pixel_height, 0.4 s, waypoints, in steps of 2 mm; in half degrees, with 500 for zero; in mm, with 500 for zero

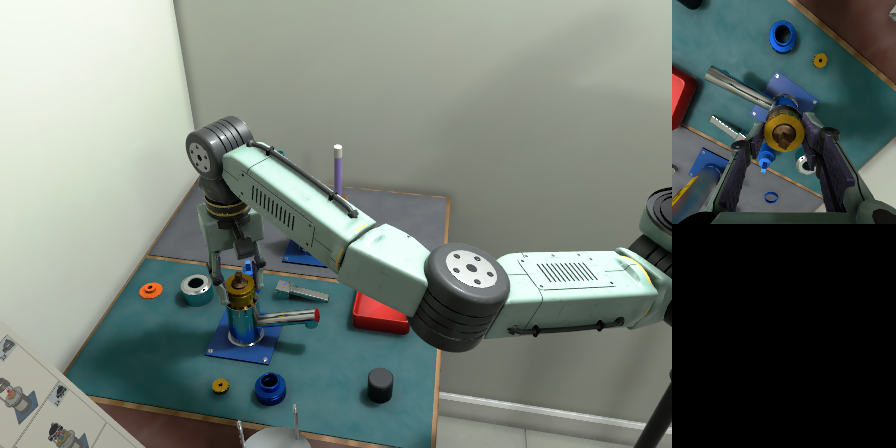R -154 635 673, 0 100 0, -92 0 -39, 46. Camera 1583, 0 61 79, 100 0 0

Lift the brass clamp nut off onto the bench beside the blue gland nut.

R238280475500402500491
